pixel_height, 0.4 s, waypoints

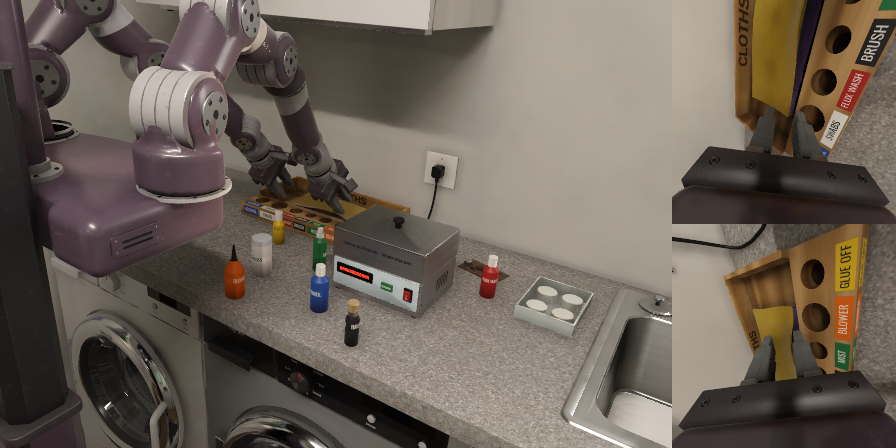R 38 494 1270, 38 77 52, -45 64 -62, 27. L -112 497 1368, 36 77 52, -44 64 -63, 27. Base. Camera 579, 2 40 92, 100 -5 0

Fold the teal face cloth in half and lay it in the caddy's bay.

R329190125484500510506 L271175124485501511506 B500500500
